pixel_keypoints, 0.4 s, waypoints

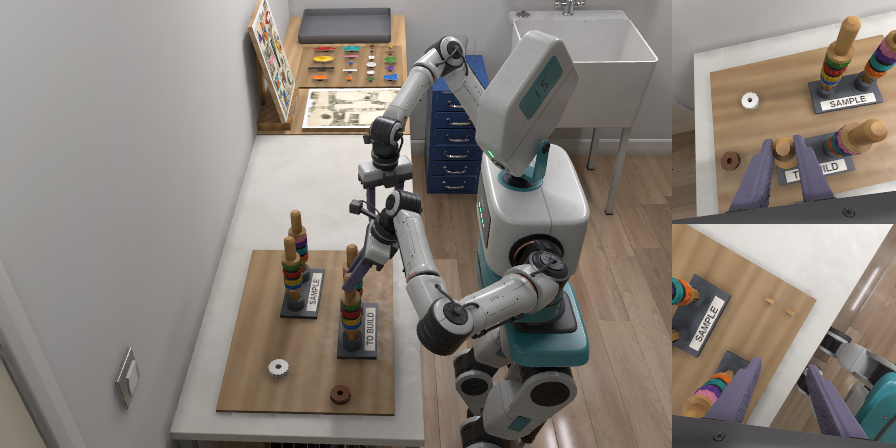R 128 -19 1788, 4 78 62, 95 -21 21, 59. L 32 134 1595, -43 67 61, 13 -62 77, 26. Base. Camera 1335, -4 -78 -62

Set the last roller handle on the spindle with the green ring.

R548431500 L536534500514571505511598496 B500500500
